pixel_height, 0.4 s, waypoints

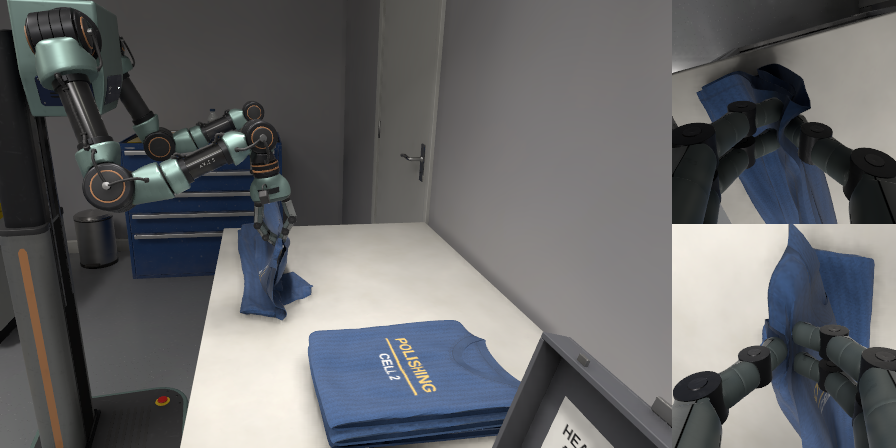R -125 374 1063, 17 99 3, -99 17 -1, 2, tips 0 -6 146, 12 13 147, -12 13 147. L -235 374 1649, 16 99 4, 98 -15 -14, 0, tips 0 8 146, 12 -8 147, -12 -9 146. Base. Camera 559, 1 31 95, 100 -2 0

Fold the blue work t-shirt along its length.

R291244161499504505498t500530481i500476489m500477489 L274185163498495505500t500471482i500523488m500522489 B500500500
